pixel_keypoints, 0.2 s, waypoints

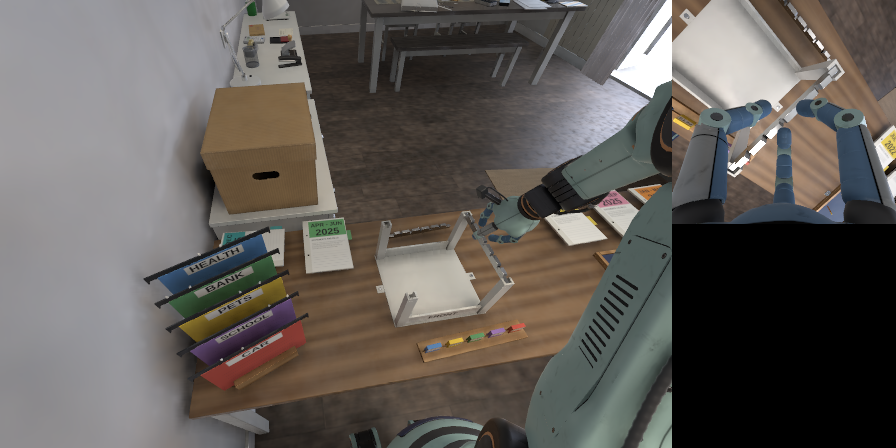R 378 20 728, -14 36 92, 89 -37 28, 32, tips 0 -24 146, 21 12 147, -21 12 146. Base. Camera 1538, 0 -64 -77

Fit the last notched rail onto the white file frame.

R670462534630504519645488528t500500500i500500500m499500500 B500500500
